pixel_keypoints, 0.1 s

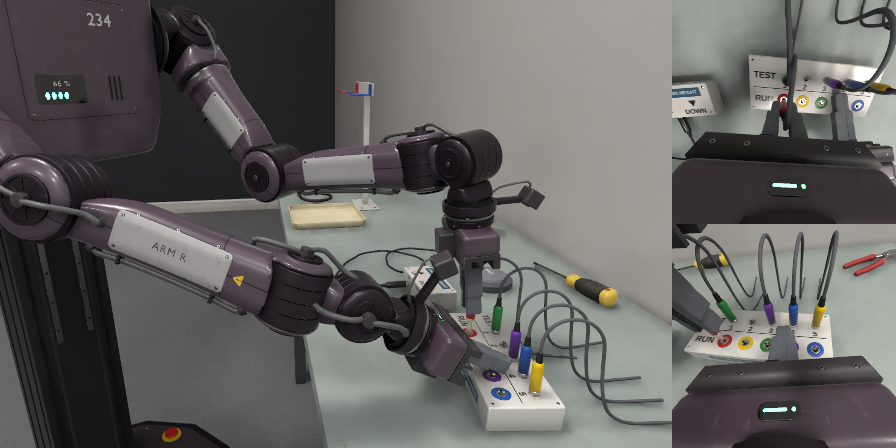R 205 175 589, 87 40 30, 19 30 -93, 0. L 194 112 665, 11 95 31, 1 31 -95, 12. Camera 399, 0 -95 -31

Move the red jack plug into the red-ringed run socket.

R578680510646724515655741509 L631514505635635515631625498
